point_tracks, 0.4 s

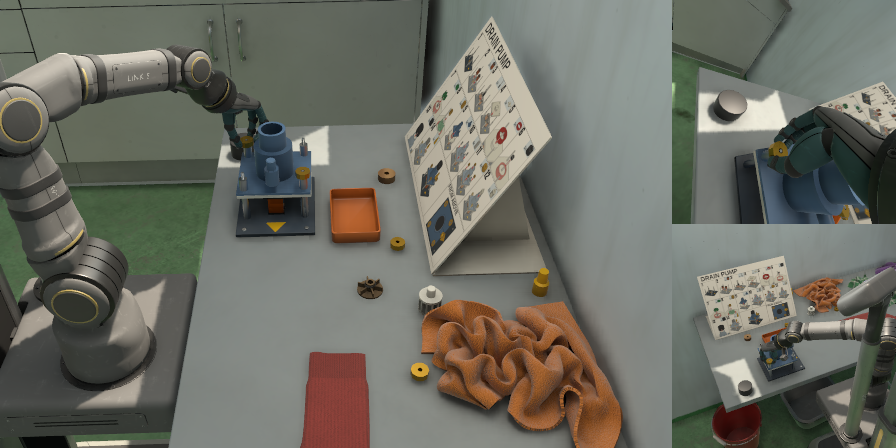R -166 -156 1301, 1 77 64, 72 -45 53, 18, tips 11 24 104, 19 53 105, 3 56 105. Base. Camera 809, -1 -77 -63
0: (237.9, 79.2, 1.225)
1: (236.0, 142.1, 1.291)
2: (252.6, 134.0, 1.311)
3: (0.011, 0.024, 0.104)
4: (0.019, 0.053, 0.105)
5: (0.003, 0.056, 0.105)
base: (0.000, 0.000, 0.000)

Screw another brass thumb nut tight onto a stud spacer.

0: (238.0, 79.3, 1.223)
1: (241.2, 145.1, 1.282)
2: (247.7, 132.2, 1.316)
3: (0.012, 0.021, 0.104)
4: (0.019, 0.057, 0.106)
5: (0.003, 0.059, 0.106)
